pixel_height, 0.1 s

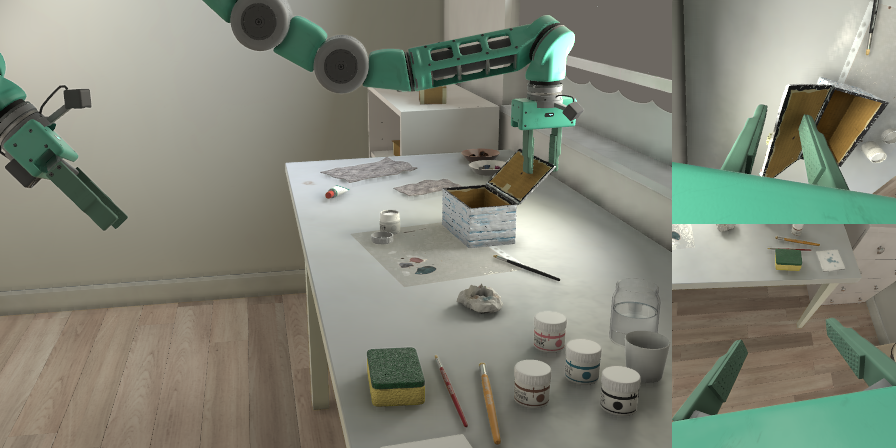R -292 278 935, 67 74 -10, 17 -28 -94, 104. L 382 374 1472, 0 100 0, -98 0 -21, 41. Base. Camera 502, -1 30 95, 100 3 0

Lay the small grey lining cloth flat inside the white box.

R109216225 L539170128 B500500500
